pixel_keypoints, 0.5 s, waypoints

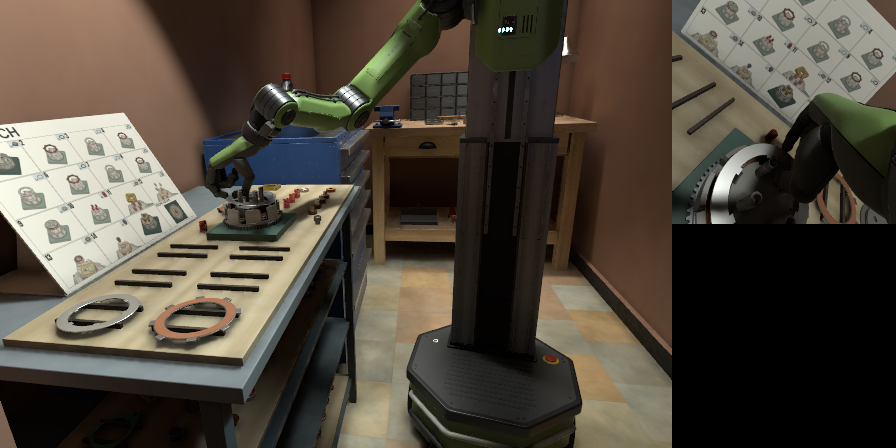R -227 -52 904, -1 94 34, -100 -3 6, 0, tips 17 34 106, 18 56 108, 7 43 70, -10 41 61. Base. Camera 1121, -5 -95 -31

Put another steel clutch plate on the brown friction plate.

R391388505399471505392470504t500504498i500498499m500500500r500500500
